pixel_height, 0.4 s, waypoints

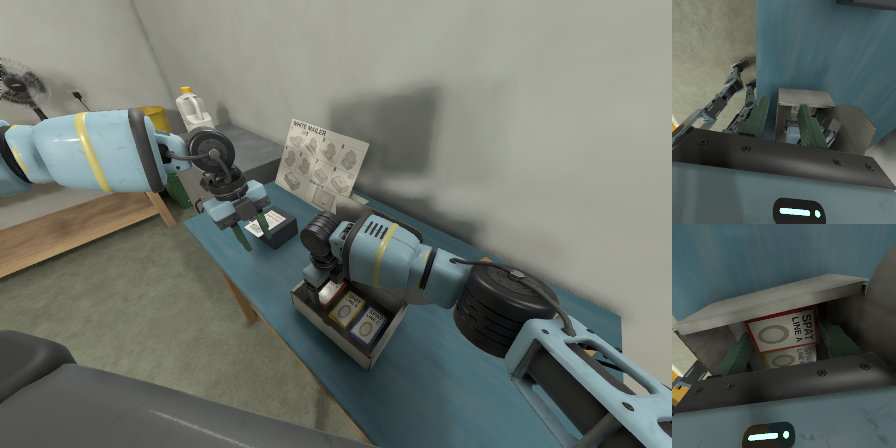R -19 523 339, 4 100 3, 64 -5 77, 89. L -179 361 361, 18 98 -7, 72 -8 69, 40. Base. Camera 563, 0 66 75, 100 0 0

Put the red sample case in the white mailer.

R329291018501500500480 L256238202 B500500500
